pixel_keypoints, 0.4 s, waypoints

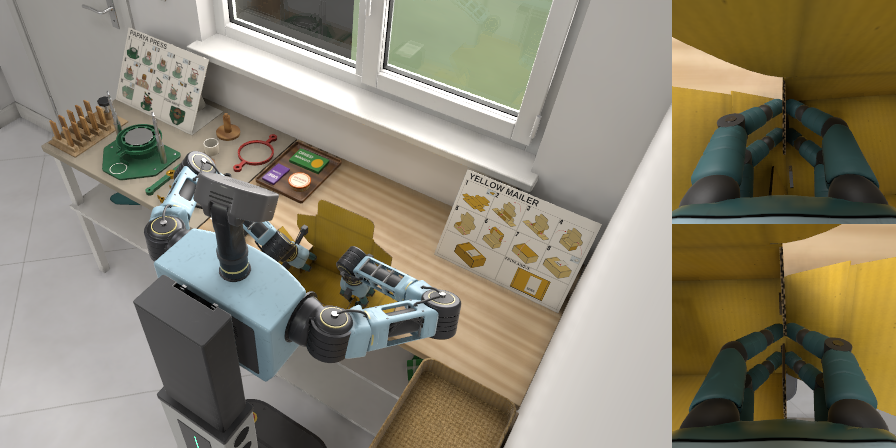R 66 218 1784, 10 52 85, 86 39 -34, 0, tips 18 -6 130, 19 8 131, -19 7 131, -19 -7 131. L -95 111 1882, 31 22 93, 83 42 -37, 0, tips 18 7 131, 19 -7 131, -19 -6 130, -19 7 130. Base. Camera 1492, 3 -69 -72

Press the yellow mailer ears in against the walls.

R516591508519608510525613510t500511495i500481491m500481490r500517491 L455541500471553500466549500t500489495i500519489m500519489r500482490 B500500500
